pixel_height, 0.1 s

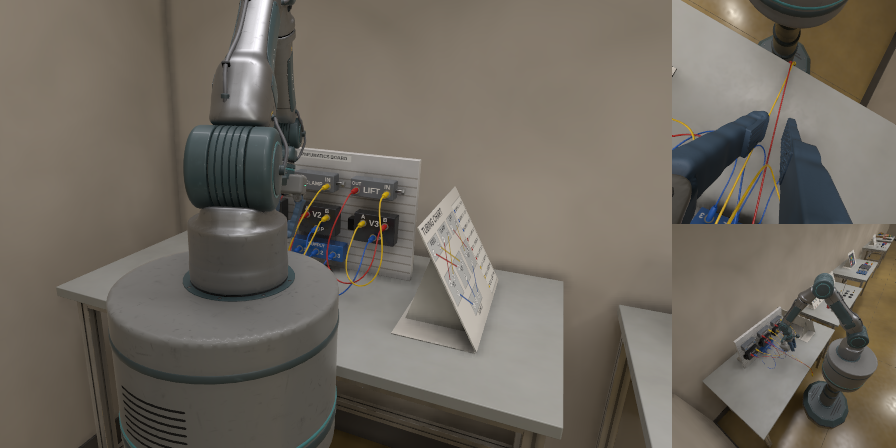R -133 401 1128, -7 95 -30, -98 -1 20, 20. Base. Camera 593, 1 31 95, 100 -3 0

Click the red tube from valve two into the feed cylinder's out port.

R272255151494497500500 B500500500
